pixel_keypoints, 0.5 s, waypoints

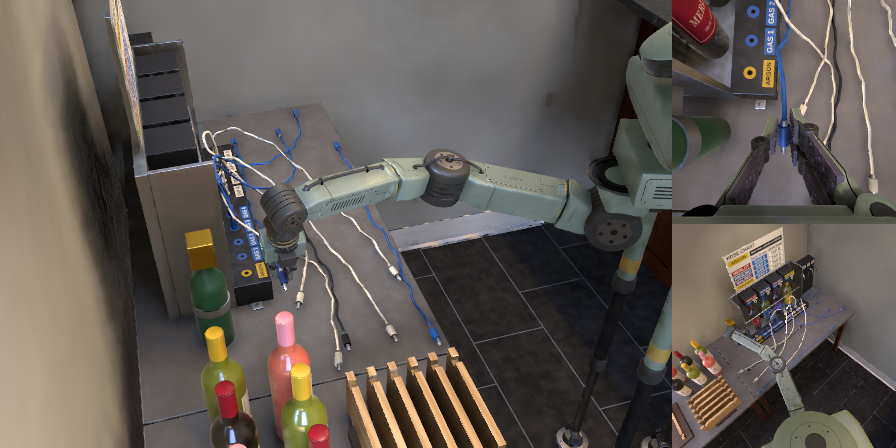R -115 97 1509, -8 51 85, 95 -21 22, 14. Base. Camera 1924, -3 -78 -62

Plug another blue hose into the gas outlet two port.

R455482501430498503438492504
